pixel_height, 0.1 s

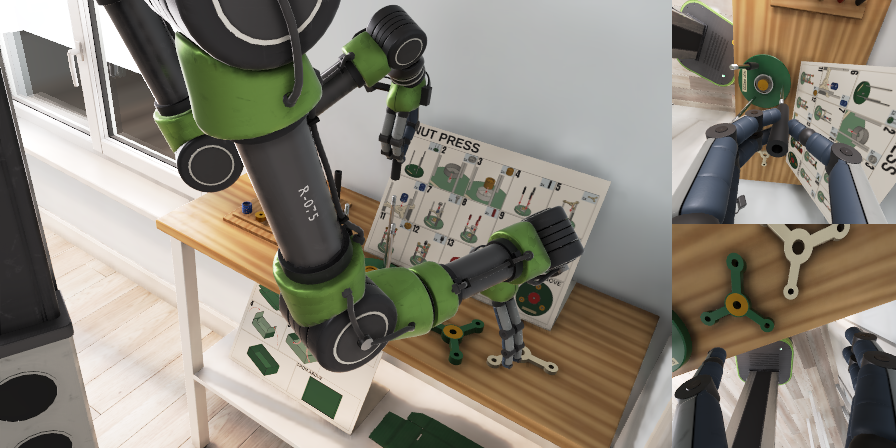R 278 672 734, 0 100 0, 63 0 -78, 126, tips 0 -75 146, 12 74 147, -12 74 147. L 149 482 996, 0 100 0, 54 0 84, 6, tips 0 11 145, 12 -12 146, -12 -12 146. Base. Camera 770, 4 55 84, 100 -7 0

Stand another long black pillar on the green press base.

R476329099500500500500i500500500 L399157278499502500494t500490496i500507497m500511495 B500500500
